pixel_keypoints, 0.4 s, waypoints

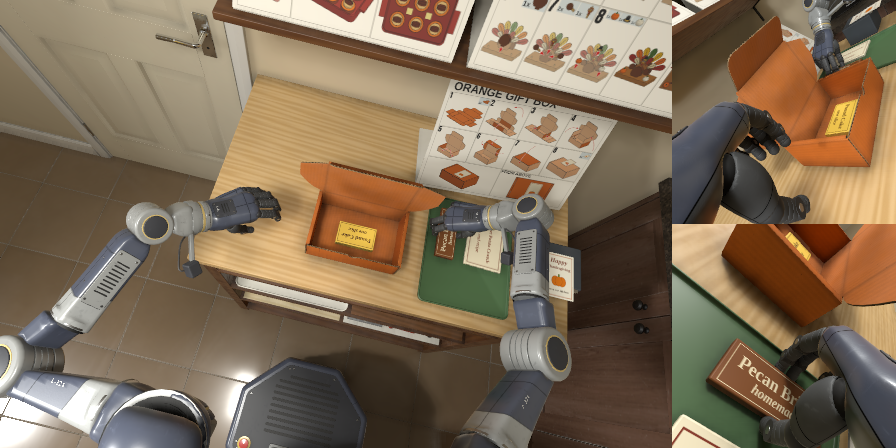R 297 23 1038, -9 28 96, -97 -23 -2, 46, tips 15 15 124, 24 76 125, 6 76 125, -10 40 61, -21 40 55. L -162 -4 858, 30 17 94, -87 45 20, 53, tips 15 -13 125, 21 -81 125, 4 -81 125, -13 -81 122, -28 -84 109. Base. Camera 1876, 9 -35 -93

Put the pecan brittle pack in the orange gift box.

R631488480621512482603504482t501514498i499495499m499493499r500501496l500500497 L396480500411508501441484499t500499500m500501499r500500500l500501500 B500500500
